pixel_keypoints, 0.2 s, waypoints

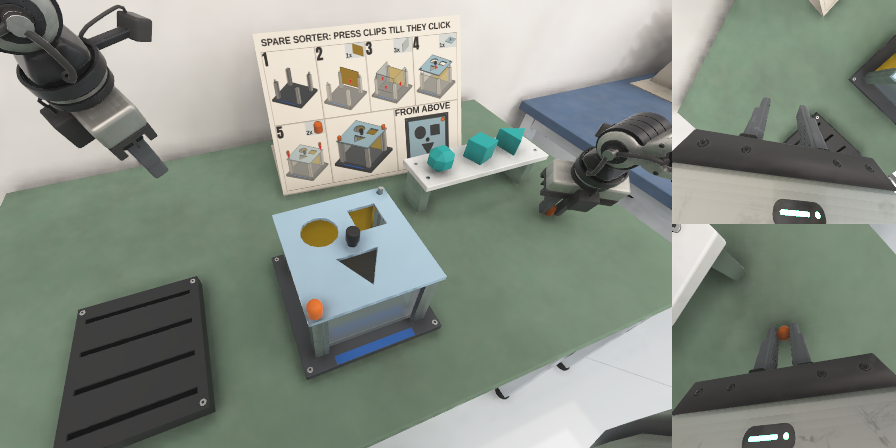R 423 -32 626, 9 38 92, 97 19 -18, 17. L -254 -89 428, -2 38 93, 73 64 -24, 38. Base. Head -14 48. Camera 464, 0 -67 -74

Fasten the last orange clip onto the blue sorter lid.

R759412472712461475724464479 L247296500 B500500500
